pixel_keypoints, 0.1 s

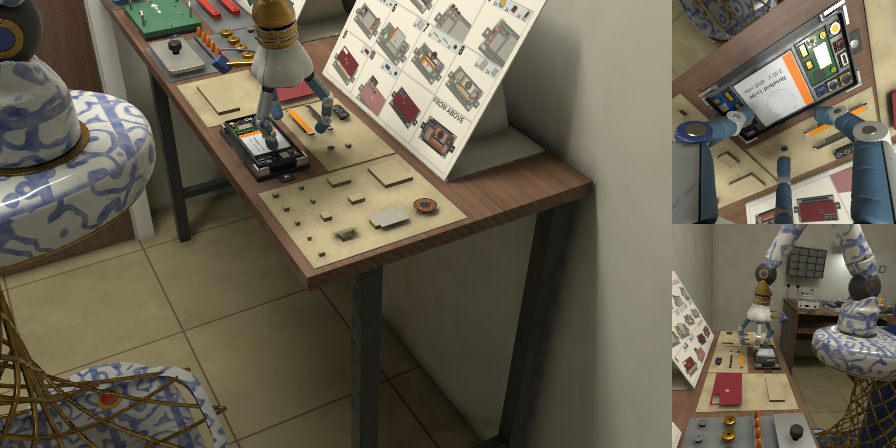R -73 -155 1195, 7 75 66, 53 -59 61, 77, tips 0 -47 147, 41 23 146, -41 23 146. Base. Camera 1436, -2 -80 -60

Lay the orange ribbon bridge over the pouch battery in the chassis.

R440250500429377497466329500t500500500i500500500m499500500 B500500500
